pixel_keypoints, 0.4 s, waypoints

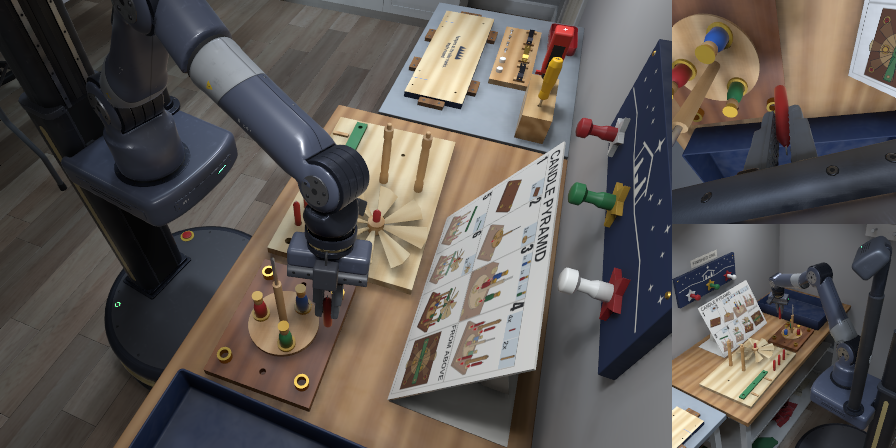R -13 126 702, -4 81 58, 99 12 -10, 13. Base. Camera 774, 0 -64 -77

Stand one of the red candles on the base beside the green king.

R466603482458689483476693483 B500500500
